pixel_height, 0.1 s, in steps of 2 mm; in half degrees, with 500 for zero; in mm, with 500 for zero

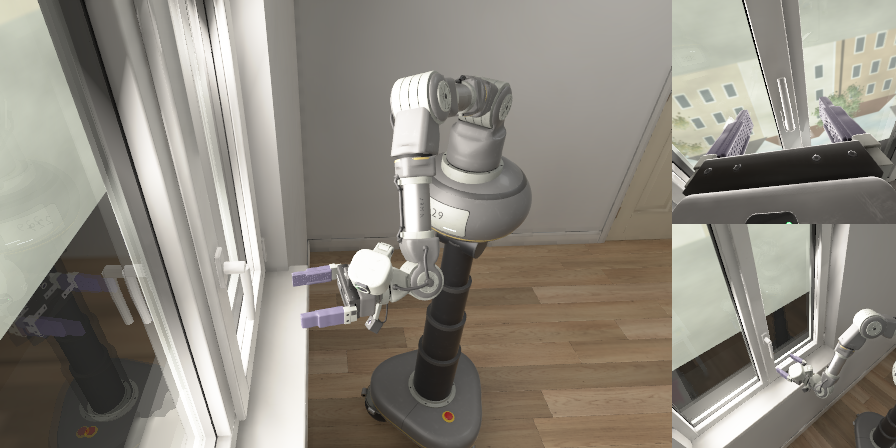R -63 578 570, -98 0 -22, 22 0 -98, 94. Camera 1933, 0 59 81, 100 1 0

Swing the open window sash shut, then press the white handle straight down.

R311296677500501500501
